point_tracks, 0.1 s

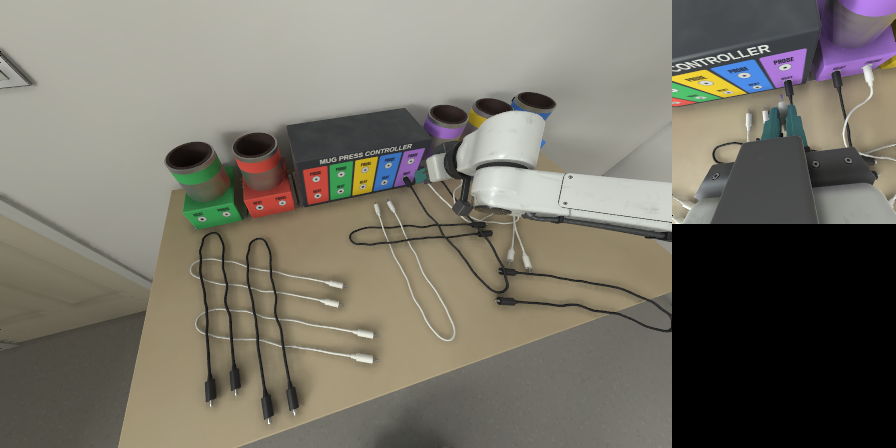R 214 -117 549, -16 -1 99, 96 -22 15, 12. Base. Head -14 54. Camera 499, 0 -58 -81
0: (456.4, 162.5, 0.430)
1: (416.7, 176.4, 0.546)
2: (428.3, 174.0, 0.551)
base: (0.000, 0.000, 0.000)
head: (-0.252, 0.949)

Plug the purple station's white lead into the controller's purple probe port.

0: (452.8, 156.7, 0.451)
1: (417.3, 170.8, 0.568)
2: (424.4, 169.4, 0.571)
head: (-0.254, 0.950)
